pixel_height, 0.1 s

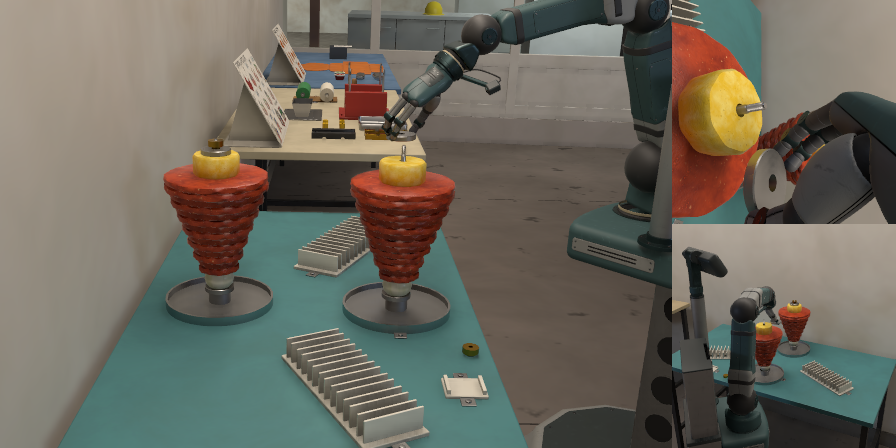R 137 312 1528, -37 88 30, -69 -4 -72, 50, tips 15 12 124, 22 78 125, 4 74 126. Base. Camera 665, 1 31 95, 100 -2 0

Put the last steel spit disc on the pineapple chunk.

R405123379499490501485t501521497i499489498m500490497 B500500500
